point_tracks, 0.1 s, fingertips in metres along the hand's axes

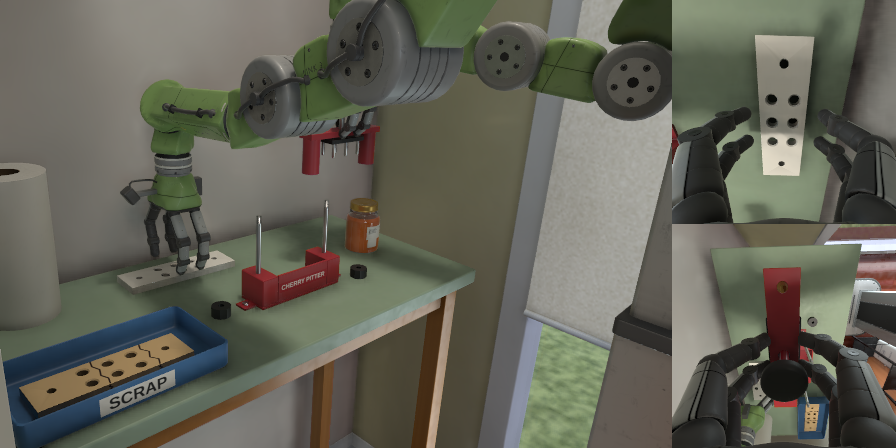R 10 -173 1050, -6 94 33, 70 27 -66, 26, tips 18 -21 145, 18 21 145, -18 21 146, -18 -21 145. L -276 55 1009, -5 94 33, -68 -28 68, 74, tips 18 45 146, 18 -45 147, -18 -45 146, -18 45 146. Base. Camera 1246, 6 -94 -33
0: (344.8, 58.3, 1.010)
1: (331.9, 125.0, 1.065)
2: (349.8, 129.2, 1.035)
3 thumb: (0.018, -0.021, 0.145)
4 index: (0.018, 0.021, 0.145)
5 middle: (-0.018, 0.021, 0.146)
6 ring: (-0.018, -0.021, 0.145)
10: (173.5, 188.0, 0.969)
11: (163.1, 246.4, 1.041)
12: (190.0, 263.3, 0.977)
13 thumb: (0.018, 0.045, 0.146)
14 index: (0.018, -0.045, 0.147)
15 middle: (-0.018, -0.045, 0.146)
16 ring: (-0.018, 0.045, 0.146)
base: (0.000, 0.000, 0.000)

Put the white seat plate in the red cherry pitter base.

0: (344.8, 58.0, 1.010)
1: (334.7, 125.4, 1.060)
2: (346.9, 128.2, 1.040)
3 thumb: (0.018, 0.010, 0.130)
4 index: (0.018, -0.023, 0.118)
5 middle: (-0.018, -0.024, 0.118)
6 ring: (-0.018, 0.023, 0.119)
10: (173.8, 196.9, 0.973)
11: (164.4, 255.0, 1.042)
12: (188.9, 270.9, 0.984)
13 thumb: (0.018, 0.039, 0.146)
14 index: (0.018, -0.039, 0.147)
15 middle: (-0.018, -0.039, 0.146)
16 ring: (-0.018, 0.039, 0.146)
